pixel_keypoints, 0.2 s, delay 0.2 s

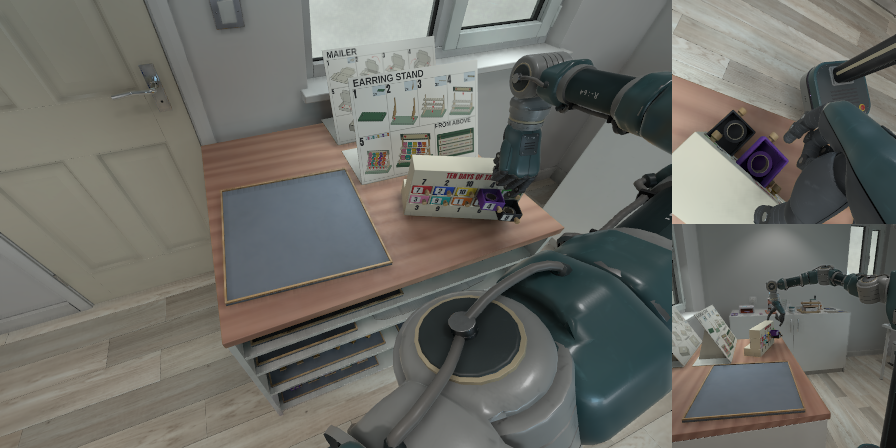R 381 -106 675, 0 27 96, 11 96 -27, 48, tips 15 4 124, 15 90 126, 6 44 75, -10 40 66, -21 39 60. Base. Head -50 48. Camera 1421, 0 -67 -74

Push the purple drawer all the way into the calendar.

R693400515662417511663454517t500500500i500500500m500500500r499500500l500500500
